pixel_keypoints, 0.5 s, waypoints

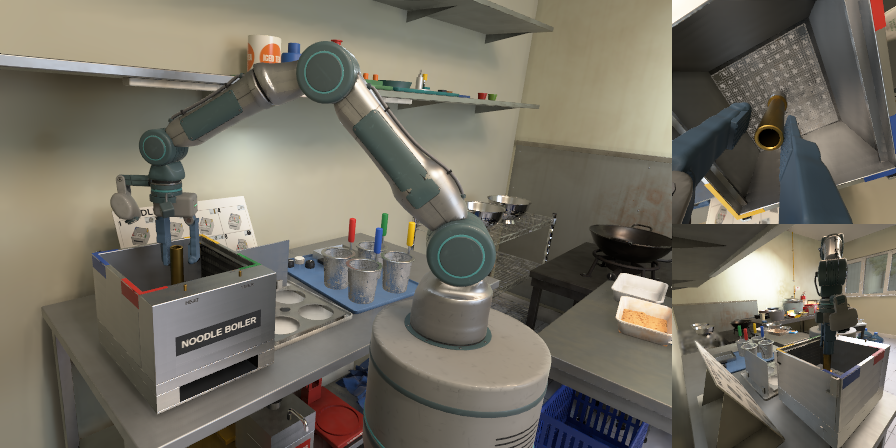R -370 76 996, -6 96 28, -100 -4 -6, 41. Base. Camera 602, 6 -96 -27

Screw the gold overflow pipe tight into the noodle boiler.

R334474486345546512327560459 B500500500
